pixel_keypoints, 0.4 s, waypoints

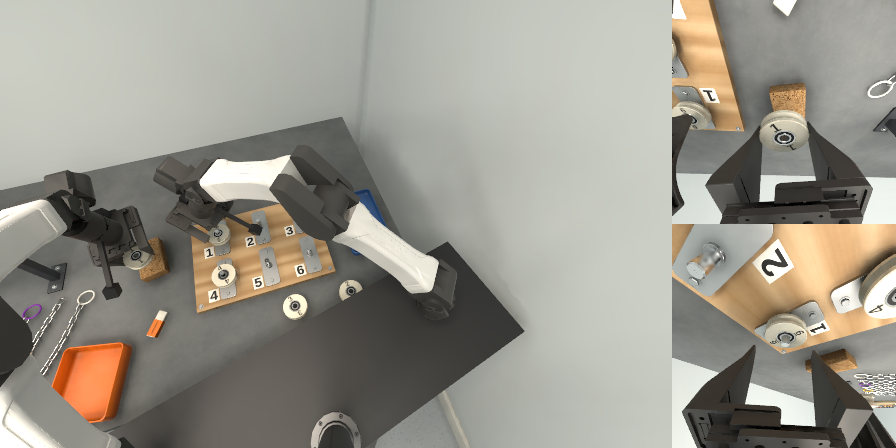R -321 10 771, -45 28 85, -38 80 -47, 75. L -473 80 694, -11 24 96, -89 40 -21, 59. Camera 1490, 0 -51 -86

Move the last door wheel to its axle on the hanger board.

R388495543393494537374536539 L270537500288558501318539499
